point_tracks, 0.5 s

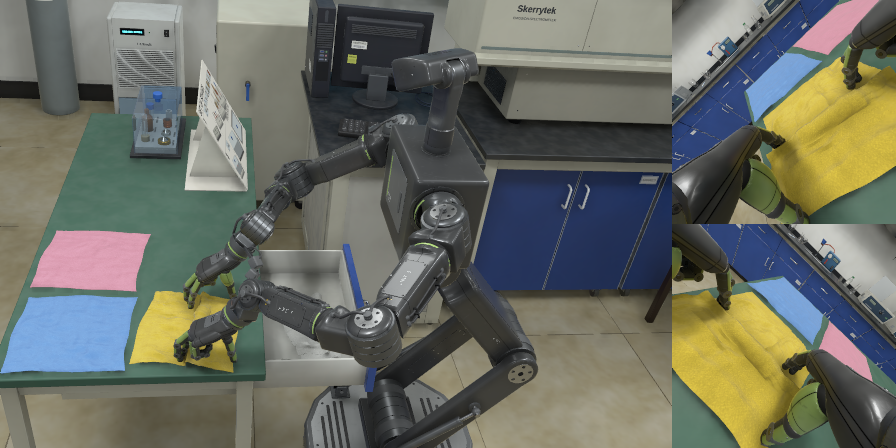R -301 186 1687, -10 84 54, -96 6 -26, 88, tips 14 -3 125, 24 100 125, 6 101 125, -10 40 66, -21 39 59. L -284 292 1529, -10 83 55, 99 8 6, 96, tips 15 10 124, 23 -103 125, 7 -105 125, -10 -40 66, -22 -39 60. Base. Camera 1918, 9 -83 -55
0: (212.0, 259.6, 1.622)
1: (234.1, 297.4, 1.701)
2: (189.2, 301.1, 1.673)
3: (0.014, -0.003, 0.125)
4: (0.024, 0.100, 0.125)
5: (0.006, 0.101, 0.125)
6: (-0.010, 0.040, 0.066)
7: (-0.021, 0.039, 0.059)
10: (206.7, 313.8, 1.464)
11: (232.9, 356.6, 1.533)
12: (180.2, 353.1, 1.526)
13: (0.015, 0.010, 0.124)
14: (0.023, -0.103, 0.125)
15: (0.007, -0.105, 0.125)
16: (-0.010, -0.040, 0.066)
17: (-0.022, -0.039, 0.060)
base: (0.000, 0.000, 0.000)

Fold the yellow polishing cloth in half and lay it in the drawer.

0: (212.9, 260.9, 1.625)
1: (236.1, 298.3, 1.705)
2: (189.4, 302.5, 1.675)
3: (0.016, -0.010, 0.123)
5: (0.007, 0.098, 0.126)
6: (-0.010, 0.039, 0.065)
10: (207.9, 315.0, 1.466)
11: (232.1, 357.5, 1.534)
12: (184.5, 354.6, 1.528)
13: (0.016, 0.010, 0.124)
14: (0.023, -0.104, 0.125)
15: (0.006, -0.098, 0.126)
17: (-0.021, -0.039, 0.060)
